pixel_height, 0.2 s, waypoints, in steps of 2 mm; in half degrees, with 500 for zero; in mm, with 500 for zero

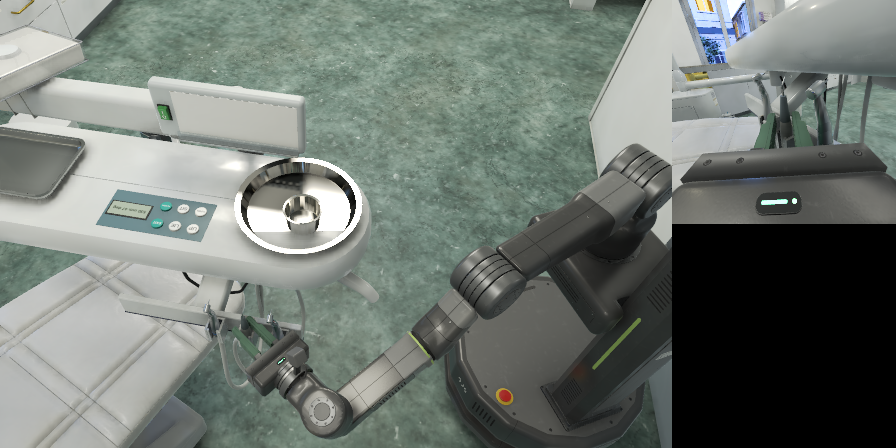R -151 883 474, -70 0 71, 71 0 70, 22. Camera 1663, 2 77 64, 100 -2 0

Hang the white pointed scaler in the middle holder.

R253337390500502500499
